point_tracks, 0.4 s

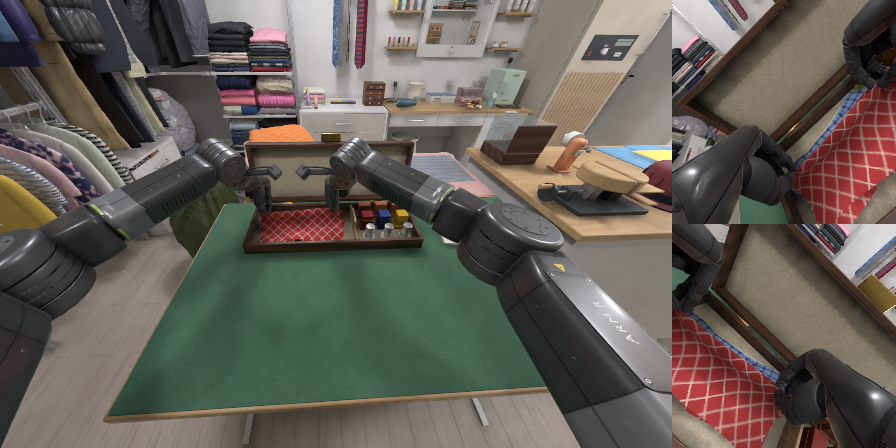R -8 -47 670, -1 77 64, -22 -63 75, 0, tips 19 44 120, 23 58 124, 5 42 123, -10 43 56, -22 42 51. L -207 -43 656, -1 76 65, -11 64 -76, 0, tips 17 -36 123, 24 -47 125, 4 -42 123, -10 -43 56, -22 -42 50. Base. Head -3 30. Camera 1269, 1 -77 -64
0: (332.5, 170.3, 0.593)
1: (333.0, 209.1, 0.662)
2: (331.6, 205.3, 0.677)
3: (0.019, 0.044, 0.120)
4: (0.023, 0.058, 0.124)
5: (0.005, 0.042, 0.123)
6: (-0.010, 0.043, 0.056)
7: (-0.022, 0.042, 0.051)
10: (255.2, 170.8, 0.578)
11: (263.2, 210.3, 0.648)
12: (265.5, 206.2, 0.663)
13: (0.017, -0.036, 0.123)
14: (0.024, -0.047, 0.125)
15: (0.004, -0.042, 0.123)
16: (-0.010, -0.043, 0.056)
17: (-0.022, -0.042, 0.050)
base: (0.000, 0.000, 0.000)
head: (-0.051, 0.524)

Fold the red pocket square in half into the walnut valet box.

0: (332.3, 173.0, 0.619)
1: (332.8, 210.0, 0.689)
2: (331.5, 206.3, 0.704)
3: (0.017, 0.049, 0.118)
4: (0.022, 0.055, 0.123)
5: (0.005, 0.037, 0.120)
7: (-0.021, 0.042, 0.051)
10: (258.1, 174.0, 0.604)
11: (265.5, 211.6, 0.674)
12: (267.7, 207.6, 0.690)
13: (0.017, -0.049, 0.118)
14: (0.021, -0.040, 0.122)
15: (0.005, -0.038, 0.120)
16: (-0.011, -0.042, 0.056)
17: (-0.021, -0.042, 0.050)
